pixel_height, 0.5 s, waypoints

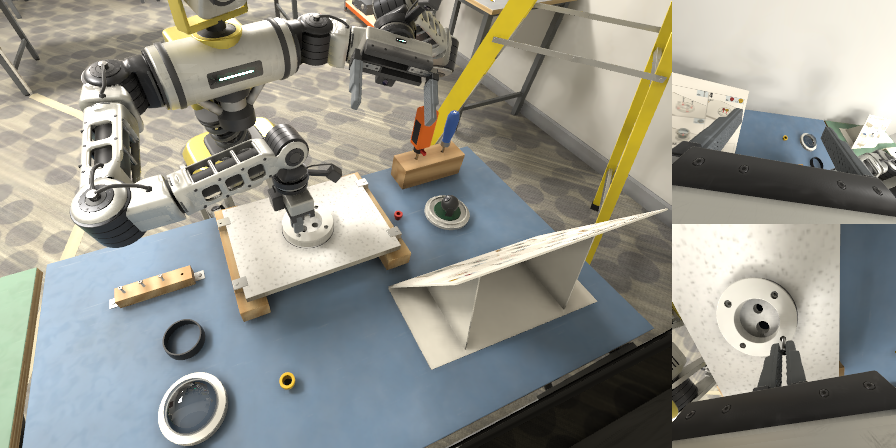R -81 586 482, 1 100 0, 43 0 -90, 8. L 90 294 471, -5 35 -93, -96 -26 -4, 110. Base. Camera 705, 1 77 64, 100 -1 0

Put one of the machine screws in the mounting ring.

R296224115501498501492 L393107410 B500500500
